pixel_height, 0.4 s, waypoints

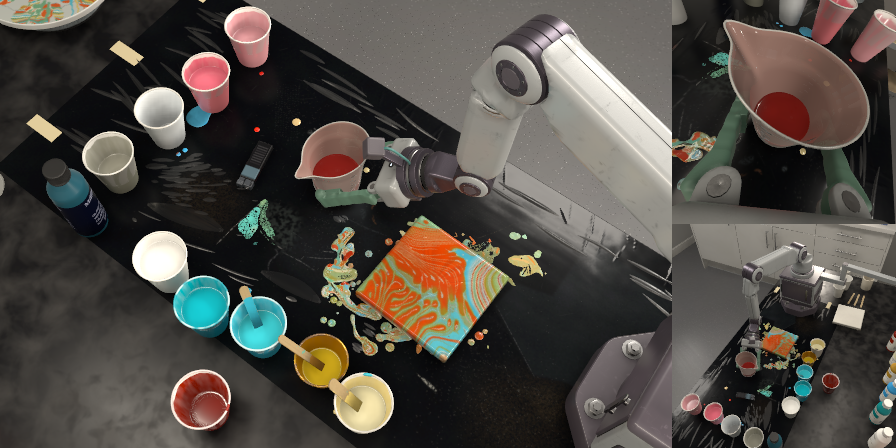R 2 916 521, -78 54 31, 38 1 93, 75. Camera 954, 0 90 43, 100 0 0

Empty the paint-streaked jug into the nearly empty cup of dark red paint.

R319168094500484500498
